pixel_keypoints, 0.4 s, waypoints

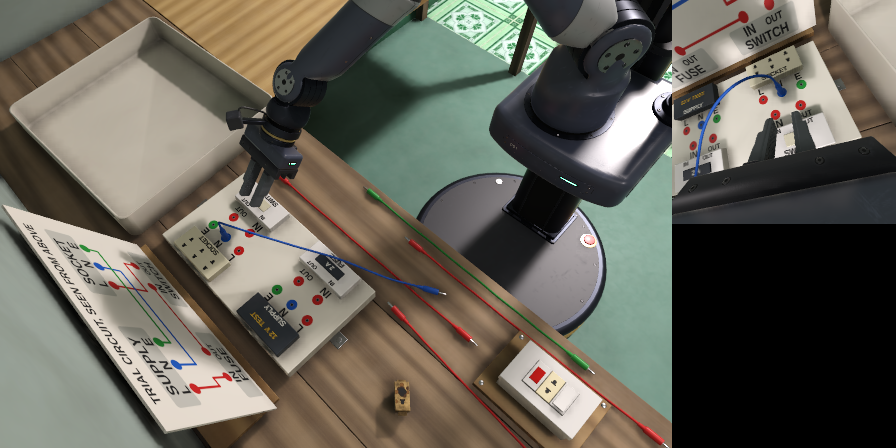R -154 -53 927, -43 78 46, -63 -62 47, 23. Camera 853, -6 -51 -86

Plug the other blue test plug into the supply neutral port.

R456363470448459488438438495
